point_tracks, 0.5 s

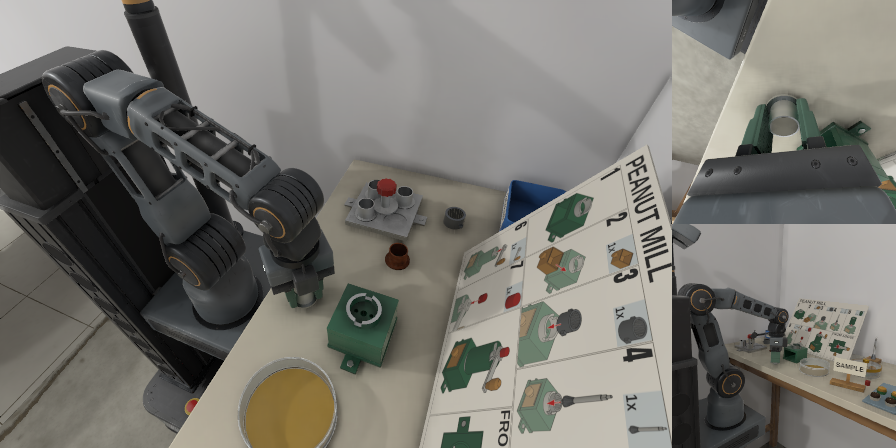R -53 106 581, 4 69 72, 93 -29 23, 32. Base. Camera 513, -4 -70 -72
0: (292.8, 240.2, 0.494)
1: (286.7, 294.3, 0.575)
2: (317.2, 283.5, 0.587)
base: (0.000, 0.000, 0.000)

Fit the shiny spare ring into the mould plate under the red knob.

0: (300.9, 209.9, 0.471)
1: (295.2, 270.2, 0.552)
2: (323.2, 260.7, 0.563)
